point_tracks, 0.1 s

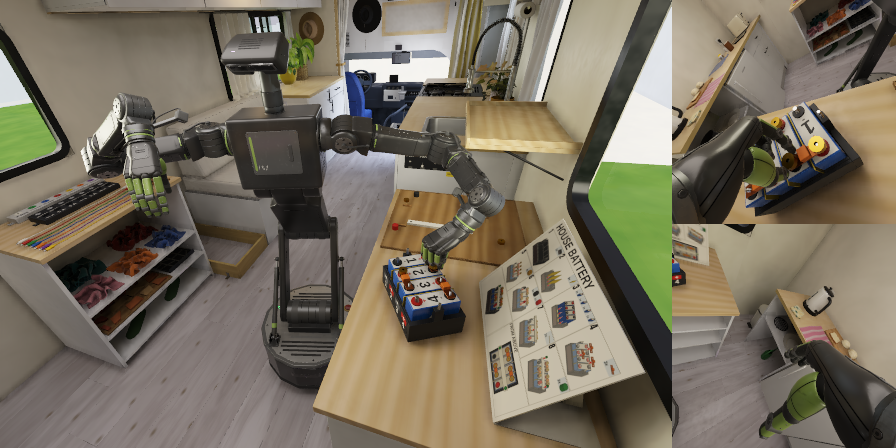R -423 -61 754, 6 83 56, 32 51 -79, 96, tips 15 -12 123, 21 106 124, 4 106 125, -13 107 122, -28 104 102. L 276 110 859, 6 83 55, 99 -14 9, 3, tips 3 -34 125, 28 -59 126, 6 -45 70, -10 -41 62, -22 -40 56. Base. Camera 726, -7 -83 -56
0: (144.6, 152.0, 0.687)
1: (167.0, 188.5, 0.800)
2: (161.3, 209.6, 0.707)
3: (0.015, -0.012, 0.123)
4: (0.021, 0.106, 0.124)
5: (0.004, 0.106, 0.125)
6: (-0.013, 0.107, 0.122)
7: (-0.028, 0.104, 0.102)
10: (438.0, 227.1, 0.792)
11: (436.7, 261.5, 0.860)
12: (428.9, 262.7, 0.858)
13: (0.003, -0.034, 0.125)
14: (0.028, -0.059, 0.126)
15: (0.006, -0.045, 0.070)
16: (-0.010, -0.041, 0.062)
17: (-0.022, -0.040, 0.056)
base: (0.000, 0.000, 0.000)

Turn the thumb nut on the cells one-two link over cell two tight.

0: (144.5, 152.1, 0.686)
1: (166.9, 188.7, 0.799)
2: (161.2, 209.8, 0.707)
10: (438.0, 227.3, 0.792)
11: (437.1, 261.6, 0.860)
12: (428.6, 262.9, 0.858)
13: (0.000, -0.031, 0.124)
14: (0.030, -0.061, 0.126)
